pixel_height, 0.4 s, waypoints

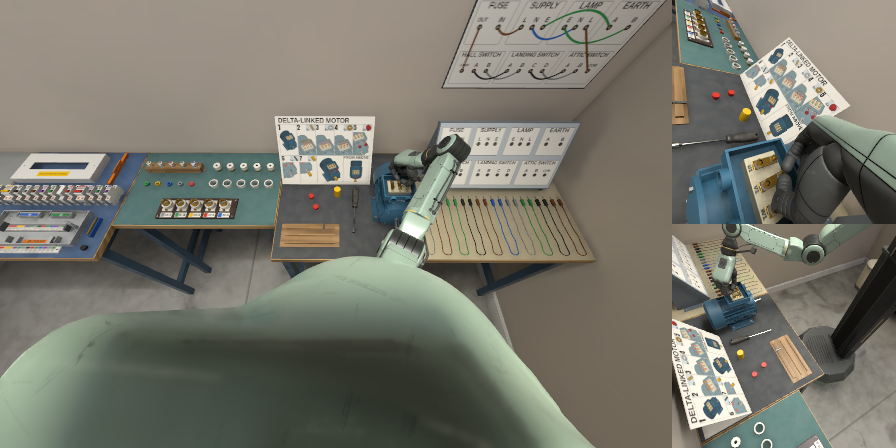R 247 723 587, 2 100 -3, -61 3 79, 0, tips 22 43 128, 25 68 130, 8 53 82, -14 49 73. Base. Camera 914, 0 88 48, 100 0 0

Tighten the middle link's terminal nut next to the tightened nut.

R399180190500500500503t493498500i507503500m500500505r500500505 B500500500
